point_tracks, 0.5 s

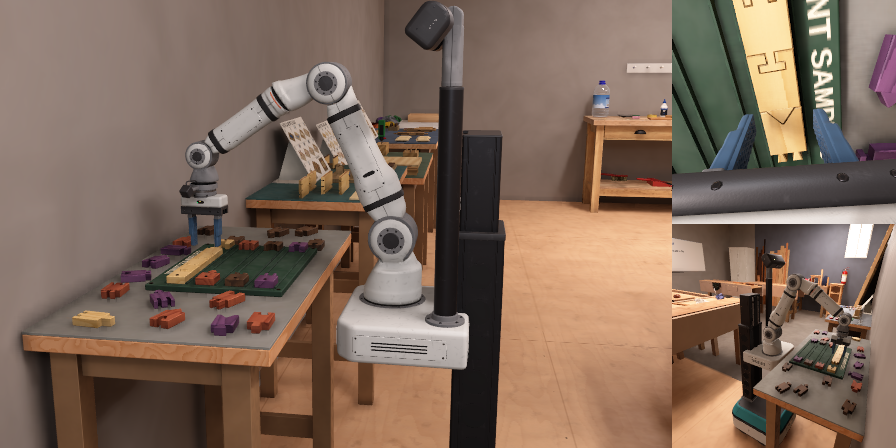R -336 44 1909, 0 98 21, -97 -5 24, 54. Base. Camera 505, 0 -98 -21
0: (203.1, 194.2, 1.884)
1: (218.3, 240.8, 1.900)
2: (191.7, 239.3, 1.918)
base: (0.000, 0.000, 0.000)

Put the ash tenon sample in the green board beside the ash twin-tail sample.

0: (172.2, 200.4, 1.744)
1: (183.4, 252.4, 1.744)
2: (165.5, 247.1, 1.794)
